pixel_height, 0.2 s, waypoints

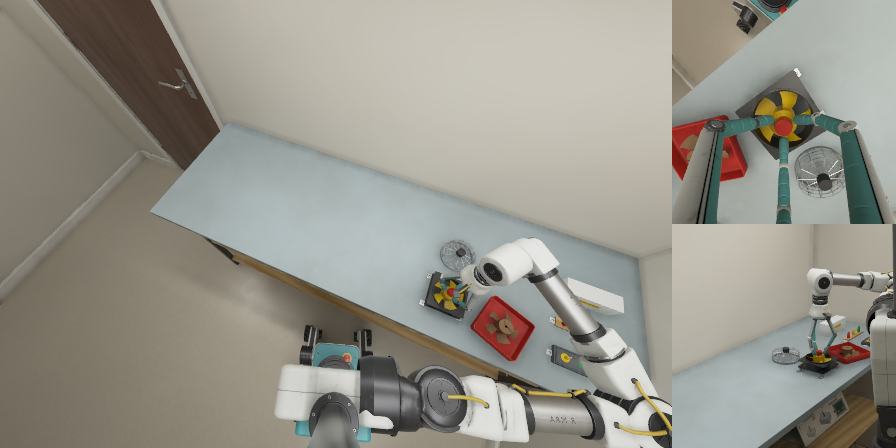R 385 855 177, 0 100 0, -3 0 100, 34, tips 0 -24 200, 20 12 200, -20 11 199. Base. Camera 935, -1 89 45, 100 1 0

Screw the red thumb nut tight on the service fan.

R452291080500500500499t500502500i498500500m501500500 B500500500
